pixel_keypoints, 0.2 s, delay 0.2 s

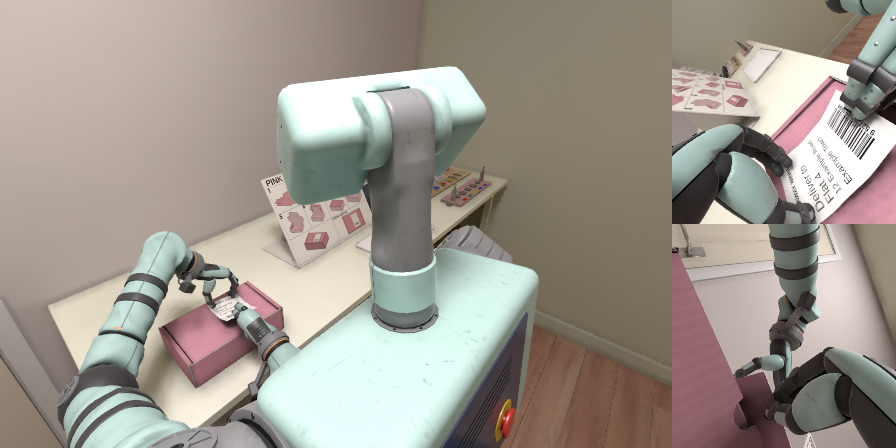R -213 203 753, -46 -2 89, -47 -84 -27, 0, tips 15 35 104, 18 44 104, 6 41 104. L -277 183 816, -1 89 46, -66 34 -67, 39, tips 13 -13 104, 18 -65 105, 3 -65 105. Base. Camera 632, 0 -88 -47

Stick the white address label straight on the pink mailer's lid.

R418657499409639500402625498t501513495i499493497m498494496 L380555507377626506398608506t500500500i500500500m500500500 B500500500
